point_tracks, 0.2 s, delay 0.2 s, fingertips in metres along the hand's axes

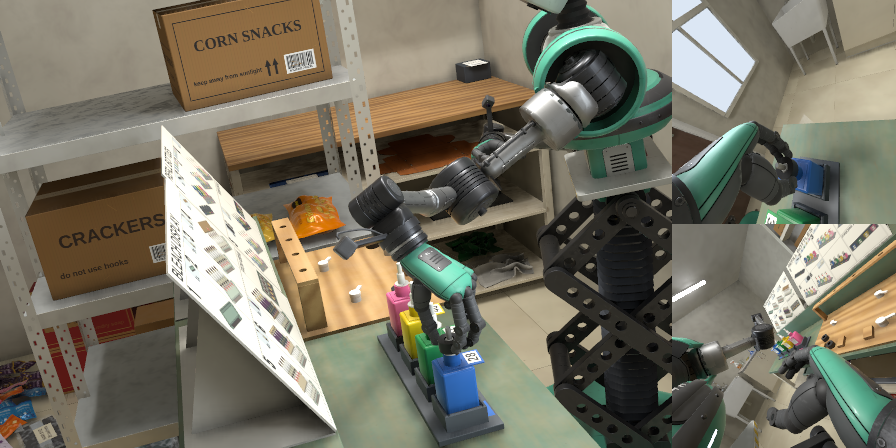R 372 -140 1715, 44 25 -86, -88 31 -37, 51, tips 15 14 124, 24 80 126, 6 80 125, -10 40 66, -21 39 60. L 160 165 1121, 17 92 34, -75 -10 65, 25, tips 14 -24 124, 23 -63 125, 6 -66 125, -10 -43 56, -22 -42 51. Base. Camera 707, -17 -92 -34
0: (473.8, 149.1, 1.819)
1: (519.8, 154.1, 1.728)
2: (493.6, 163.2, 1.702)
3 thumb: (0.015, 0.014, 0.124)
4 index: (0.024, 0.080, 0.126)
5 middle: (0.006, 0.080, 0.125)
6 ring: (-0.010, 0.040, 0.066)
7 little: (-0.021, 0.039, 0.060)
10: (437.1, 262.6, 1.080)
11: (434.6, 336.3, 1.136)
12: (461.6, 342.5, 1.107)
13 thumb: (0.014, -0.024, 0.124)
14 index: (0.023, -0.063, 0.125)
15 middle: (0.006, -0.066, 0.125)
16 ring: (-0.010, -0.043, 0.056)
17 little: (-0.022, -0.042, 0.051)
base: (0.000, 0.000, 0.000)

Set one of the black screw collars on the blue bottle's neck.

0: (473.8, 149.1, 1.819)
1: (519.8, 154.0, 1.729)
2: (493.6, 163.1, 1.703)
3 thumb: (0.015, 0.013, 0.124)
5 middle: (0.006, 0.079, 0.125)
10: (439.6, 266.6, 1.087)
11: (439.6, 342.4, 1.134)
12: (457.2, 346.6, 1.115)
13 thumb: (0.015, -0.041, 0.120)
14 index: (0.022, -0.056, 0.123)
15 middle: (0.006, -0.057, 0.121)
16 ring: (-0.010, -0.042, 0.056)
17 little: (-0.021, -0.042, 0.051)
